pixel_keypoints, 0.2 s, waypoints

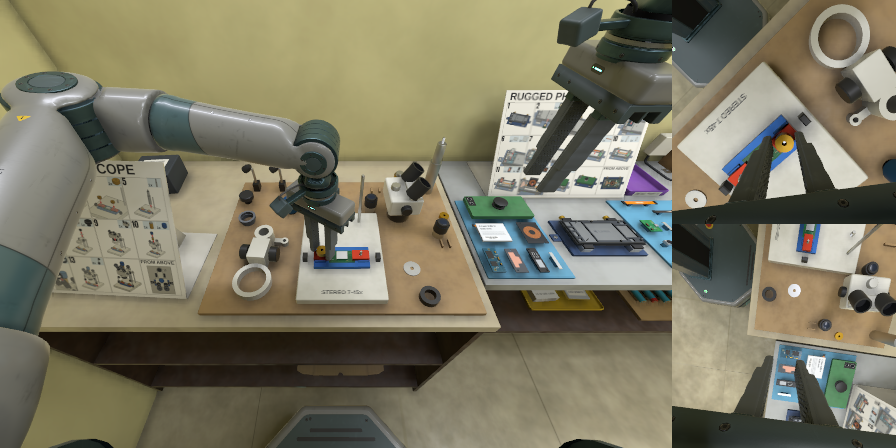R 324 -76 413, 0 67 74, 0 -74 67, 31. L -31 57 600, 0 67 74, -83 -42 38, 32. Base. Head 0 48. Camera 557, 0 -67 -74

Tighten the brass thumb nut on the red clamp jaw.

R759310500712442500695412500 L483481501475537482497535519 B501500500 E499500
